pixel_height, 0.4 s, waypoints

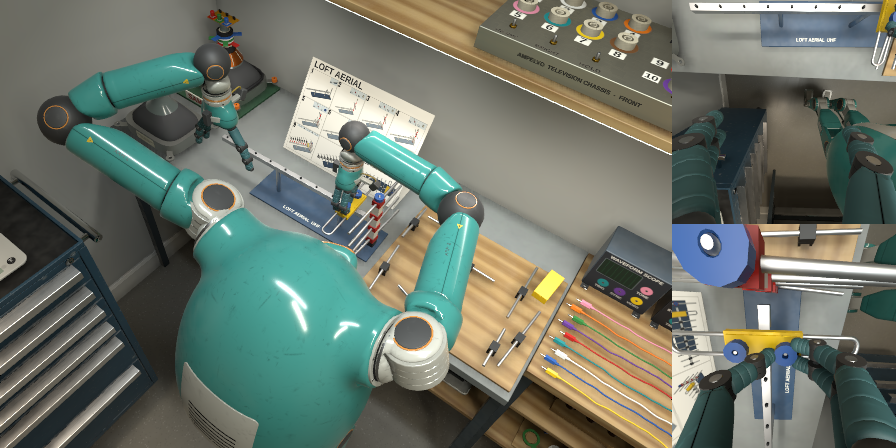R 89 1034 884, 0 100 1, -50 0 -87, 15, tips 0 -17 145, 12 15 145, -12 15 146. L -206 852 877, 0 100 0, 80 0 -60, 126, tips 0 75 145, 12 -74 147, -12 -74 147. Base. Camera 1186, 5 78 62, 100 -6 0

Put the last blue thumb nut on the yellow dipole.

R346203151499602500485t500511496i500493497m500491497 L224149333 B500500500
